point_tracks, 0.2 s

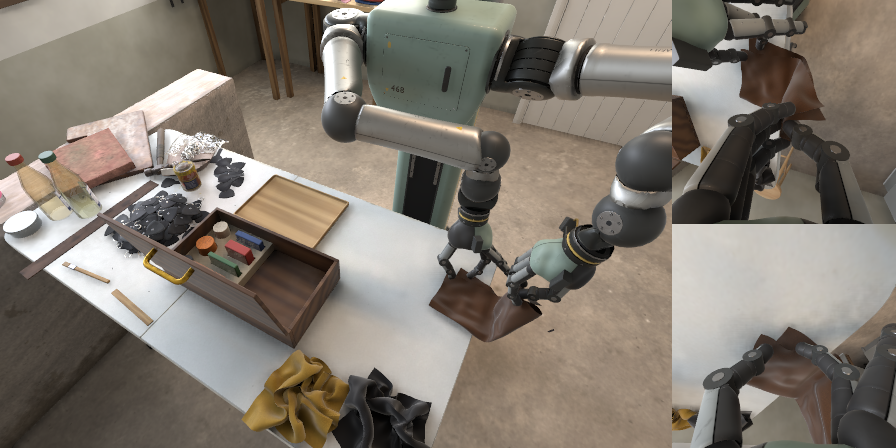R 294 115 838, 3 84 54, 100 -2 -3, 25, tips 0 -22 144, 23 102 129, 0 21 146, -23 102 129. L 344 123 665, -19 56 81, 84 52 -16, 0, tips 0 8 145, 23 3 144, 0 -8 150, -23 2 144. Base. Camera 729, -4 -67 -74
0: (469.6, 229.1, 0.774)
1: (451.1, 272.1, 0.839)
2: (470.5, 271.8, 0.837)
3: (0.000, -0.022, 0.144)
4: (0.023, 0.102, 0.129)
5: (0.000, 0.021, 0.146)
6: (-0.023, 0.102, 0.129)
10: (565.9, 258.5, 0.568)
11: (525.1, 292.4, 0.664)
12: (515.1, 286.5, 0.667)
13: (0.000, 0.008, 0.145)
14: (0.023, 0.003, 0.144)
15: (0.000, -0.008, 0.150)
16: (-0.023, 0.002, 0.144)
base: (0.000, 0.000, 0.000)

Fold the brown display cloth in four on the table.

0: (468.2, 230.2, 0.776)
1: (451.2, 272.8, 0.841)
2: (467.1, 272.7, 0.840)
3: (0.000, -0.018, 0.145)
4: (0.023, 0.103, 0.130)
5: (0.000, 0.017, 0.147)
6: (-0.023, 0.103, 0.129)
10: (565.7, 258.7, 0.568)
11: (524.9, 292.6, 0.664)
12: (515.0, 286.7, 0.667)
13: (0.000, -0.003, 0.140)
14: (0.023, 0.003, 0.145)
15: (0.000, 0.005, 0.144)
